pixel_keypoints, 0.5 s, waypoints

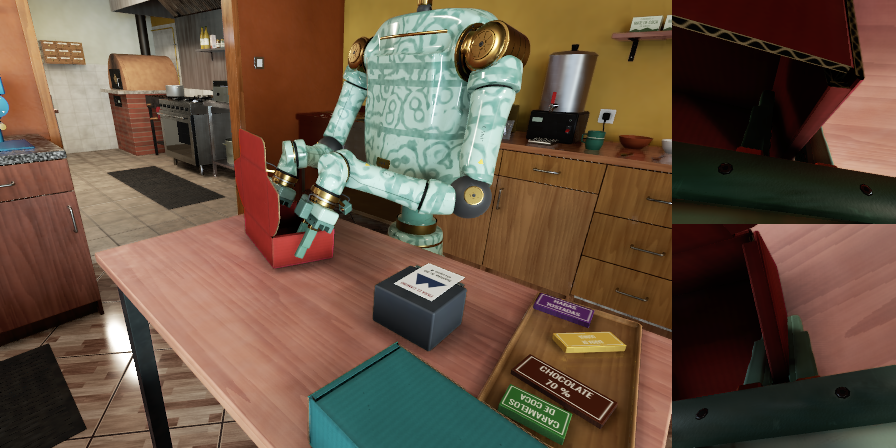R -197 -1 1053, -41 90 14, -47 -34 82, 9. L -88 60 871, -45 88 15, 48 37 -80, 18. Base. Camera 414, 2 -93 -37

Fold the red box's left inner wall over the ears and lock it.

R447442503430501504428498497 L484471504467547492457534507 B500500500
